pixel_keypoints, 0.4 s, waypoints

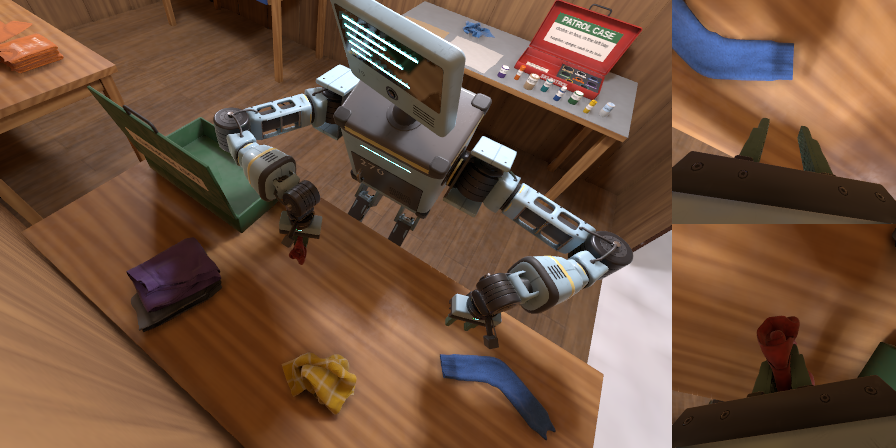R -106 59 948, -10 59 80, -99 -14 -2, 15. L 333 272 868, -11 57 81, -97 -25 4, 41. Base. Camera 941, 11 -58 -81

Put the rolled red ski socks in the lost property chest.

R445426535451468530443466533 L641623500
